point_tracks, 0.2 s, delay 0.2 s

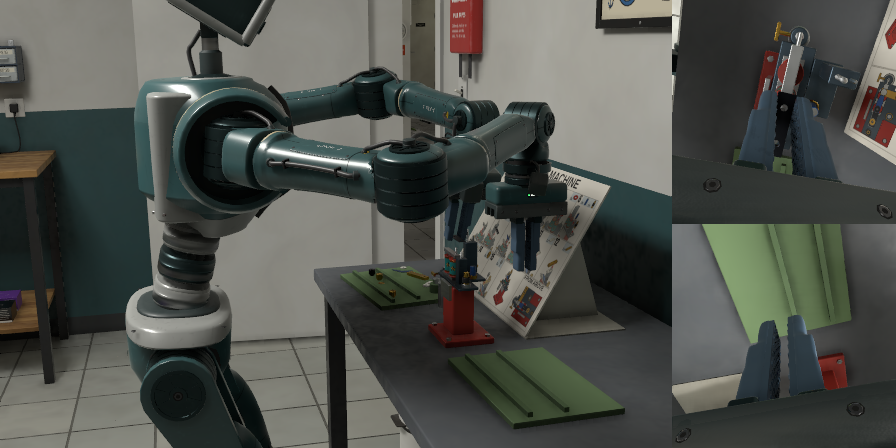R 284 57 1270, 2 98 20, -98 6 -19, 8. L 209 15 1479, -11 90 42, 98 1 22, 13. Base. Camera 1379, -3 -98 -22
0: (525.5, 182.2, 1.246)
1: (532.5, 260.5, 1.272)
2: (515.0, 261.8, 1.267)
10: (466.4, 168.0, 1.429)
11: (463.3, 231.6, 1.483)
12: (445.8, 231.4, 1.476)
base: (0.000, 0.000, 0.000)

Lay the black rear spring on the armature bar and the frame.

0: (525.5, 182.3, 1.246)
1: (532.8, 260.5, 1.272)
2: (514.7, 261.9, 1.267)
10: (468.2, 176.0, 1.425)
11: (464.4, 239.7, 1.478)
12: (448.7, 239.5, 1.473)
